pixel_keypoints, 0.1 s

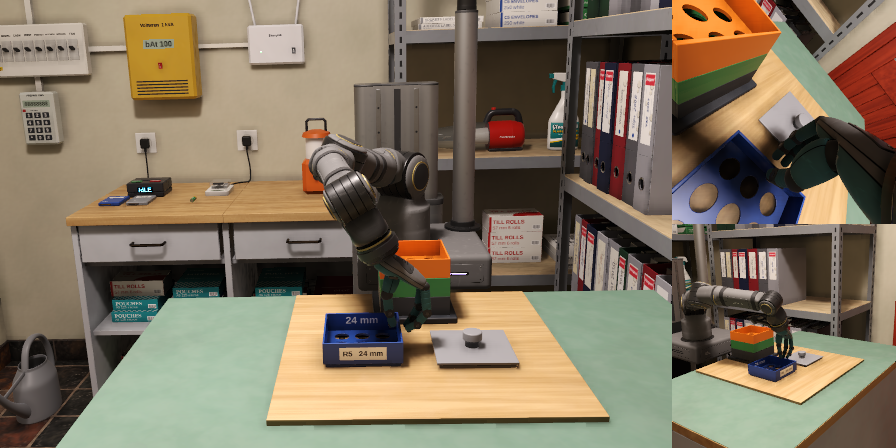R 101 152 1040, -13 96 25, 99 13 1, 12, tips 12 27 105, 18 51 106, 3 52 105. Base. Camera 467, -3 -97 -25

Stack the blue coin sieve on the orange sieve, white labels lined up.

R575550504556657504570660504t500505500i500494500m500496500 B500500500
